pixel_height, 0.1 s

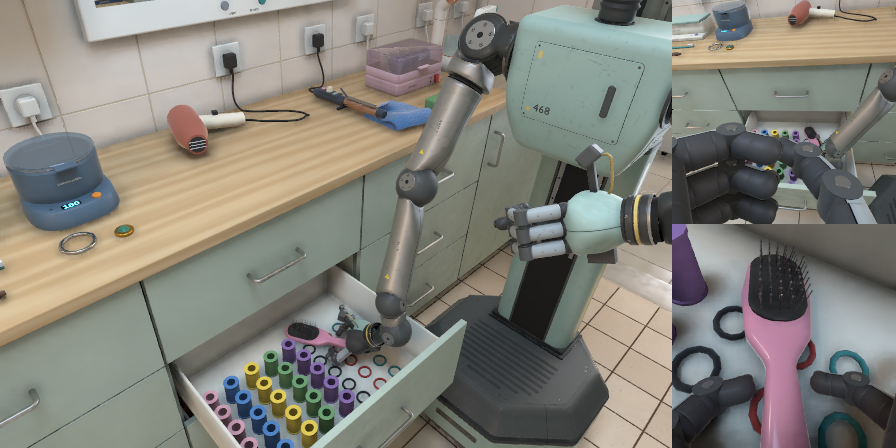R 3 1029 886, -65 65 41, 36 -21 91, 39, tips 0 -30 129, 23 98 133, 0 27 130, -23 98 133. L 244 385 547, -73 42 54, 65 19 73, 0, tips 0 0 145, 23 -11 108, 0 -11 108, -23 -11 108. Camera 1040, 1 58 82, 100 -1 0

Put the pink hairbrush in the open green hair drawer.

R333340023503500498498t500502500i500503497m500500500r500504496 L506223655t500500500i500500500m500500500r500500500
